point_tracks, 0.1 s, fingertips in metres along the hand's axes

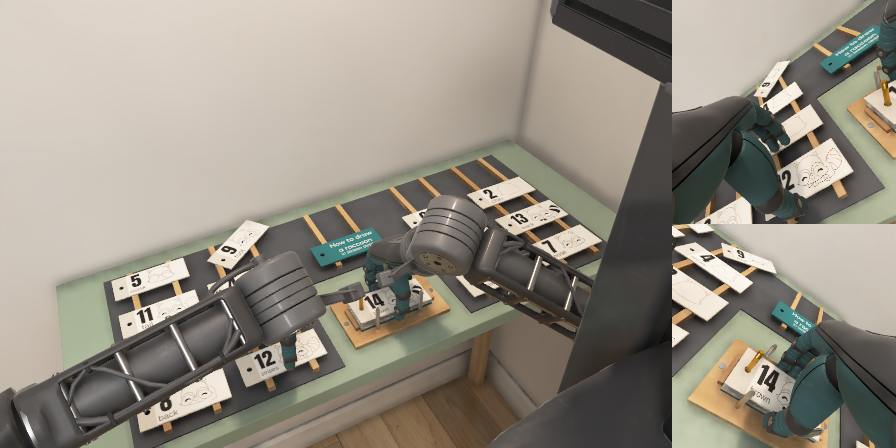R 79 112 836, 3 78 63, -42 -56 72, 48, tips 15 16 125, 24 78 126, 7 79 125, -10 40 64. L -78 157 757, 5 76 65, 43 57 -70, 62, tips 15 -8 125, 24 -85 126, 7 -85 126, -10 -40 66. Base. Camera 1469, -6 -77 -63
0: (390.1, 236.2, 0.761)
1: (399.0, 312.5, 0.812)
2: (377.1, 283.0, 0.860)
3 thumb: (0.015, 0.016, 0.125)
4 index: (0.024, 0.078, 0.126)
5 middle: (0.007, 0.079, 0.125)
6 ring: (-0.010, 0.040, 0.064)
10: (266.3, 277.0, 0.679)
11: (288.7, 360.8, 0.728)
12: (266.9, 317.7, 0.785)
13 thumb: (0.015, -0.008, 0.125)
14 index: (0.024, -0.085, 0.126)
15 middle: (0.007, -0.085, 0.126)
16 ring: (-0.010, -0.040, 0.066)
base: (0.000, 0.000, 0.000)

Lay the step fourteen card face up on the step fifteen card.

0: (390.3, 238.3, 0.764)
1: (398.6, 313.5, 0.816)
2: (377.8, 285.4, 0.862)
3 thumb: (0.015, 0.018, 0.124)
5 middle: (0.007, 0.077, 0.125)
10: (266.1, 276.7, 0.679)
11: (288.6, 360.7, 0.728)
12: (266.7, 317.3, 0.785)
16 ring: (-0.010, -0.040, 0.065)
